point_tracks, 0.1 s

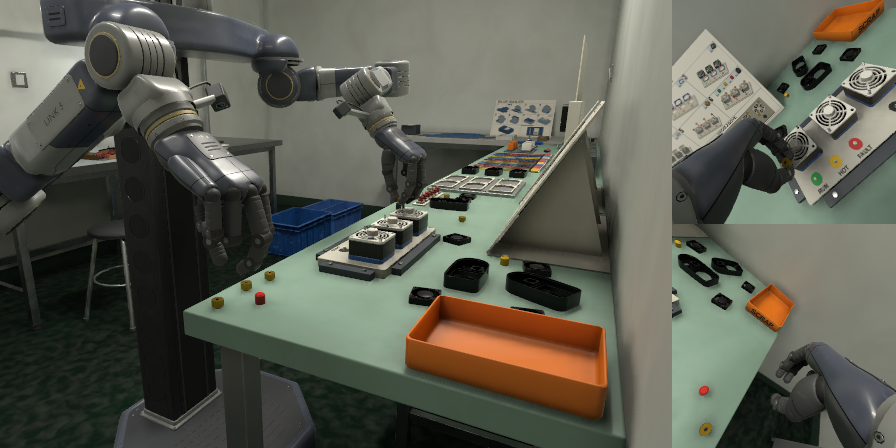R -112 36 511, -1 97 26, 88 13 -45, 23, tips 15 28 124, 24 66 126, 6 66 125, -10 40 66, -22 39 59. L 130 -55 936, -1 97 26, -78 -17 60, 7, tips 14 -35 124, 23 -56 125, 6 -59 126, -10 -43 56, -22 -42 51. Base. Camera 267, 0 -97 -26
0: (227.3, 145.2, 0.480)
1: (217.7, 252.9, 0.521)
2: (248.8, 259.2, 0.501)
3: (0.015, 0.028, 0.124)
4: (0.024, 0.066, 0.126)
5: (0.006, 0.066, 0.125)
6: (-0.010, 0.040, 0.066)
7: (-0.022, 0.039, 0.059)
10: (402.5, 134.9, 0.904)
11: (394.0, 194.8, 0.944)
12: (405.8, 196.6, 0.928)
13: (0.014, -0.035, 0.124)
14: (0.023, -0.056, 0.125)
15: (0.006, -0.059, 0.126)
16: (-0.010, -0.043, 0.056)
17: (-0.022, -0.042, 0.051)
base: (0.000, 0.000, 0.000)

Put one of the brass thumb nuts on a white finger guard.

0: (227.3, 145.4, 0.480)
1: (217.7, 253.1, 0.520)
2: (248.9, 259.4, 0.501)
4: (0.024, 0.066, 0.125)
7: (-0.021, 0.039, 0.060)
10: (402.8, 134.9, 0.905)
11: (395.8, 194.9, 0.943)
12: (404.4, 196.3, 0.931)
13: (0.014, -0.043, 0.121)
14: (0.022, -0.052, 0.124)
15: (0.006, -0.053, 0.123)
17: (-0.021, -0.041, 0.051)
